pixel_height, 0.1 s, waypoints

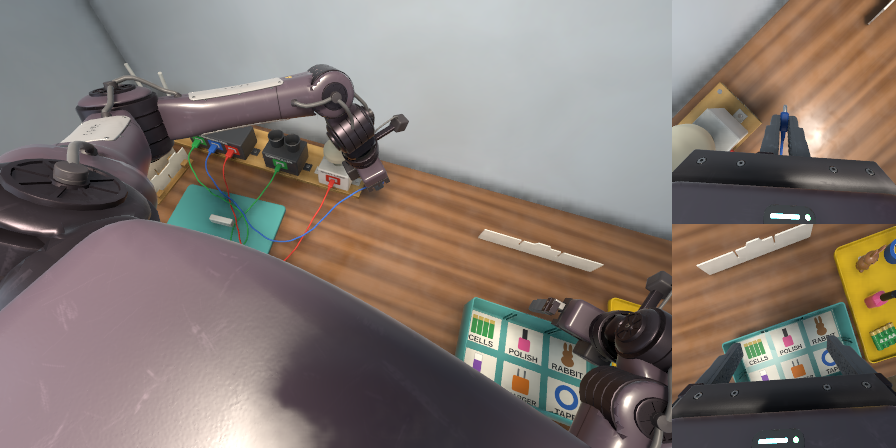R 400 579 111, 19 94 29, 83 0 -56, 110. L 91 617 437, 33 94 13, 36 1 -93, 10. Base. Head 34 62. Camera 747, 0 88 47, 100 0 0

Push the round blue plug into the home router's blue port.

R570325168 L362182135499493500490 B500500500 E499500
